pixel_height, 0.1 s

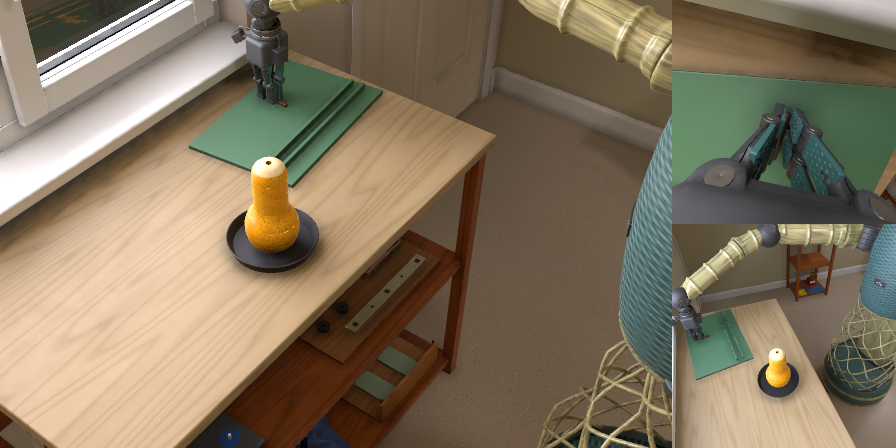R -145 1167 1714, 0 100 0, 68 0 74, 9. Camera 1195, 0 67 74, 100 0 0

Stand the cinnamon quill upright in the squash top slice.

R268089034500498503491
